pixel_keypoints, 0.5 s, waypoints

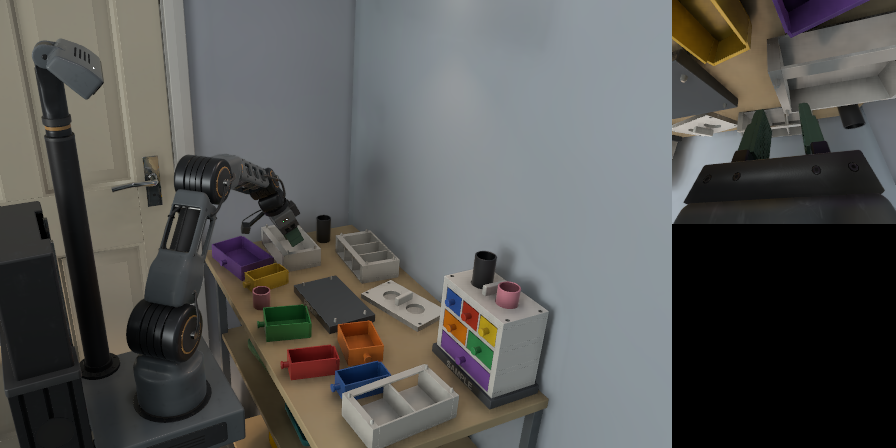R -119 34 1727, 39 74 55, -41 -39 82, 36. Base. Camera 870, 2 -91 -42

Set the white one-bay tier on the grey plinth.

R446491517468544519462533514 B500500500
